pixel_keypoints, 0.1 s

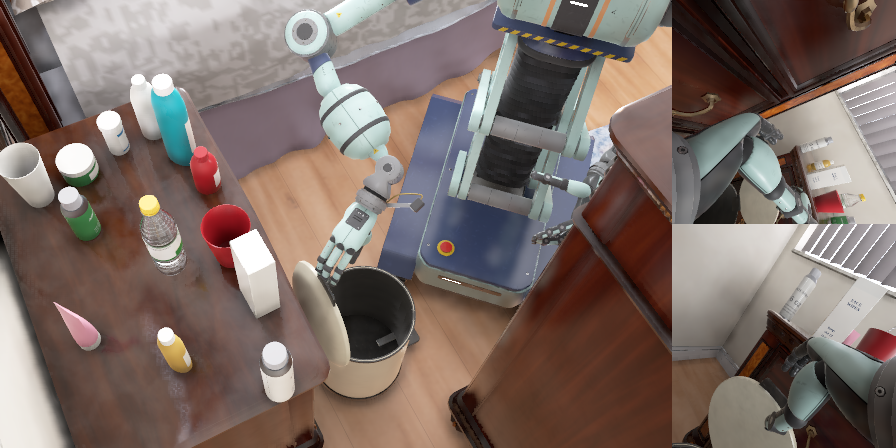R 13 91 1516, -27 74 62, -50 44 -74, 68, tips 15 5 124, 21 88 126, 4 88 125, -13 88 122. L 379 -34 1392, -99 -2 -10, -1 -97 23, 96, tips 15 12 123, 21 -106 124, 4 -106 125, -13 -107 122. Camera 2029, 2 -47 -88

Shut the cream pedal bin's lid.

R522502503516551504493584501t500499500i500499500m500499500r500500500 L762473500
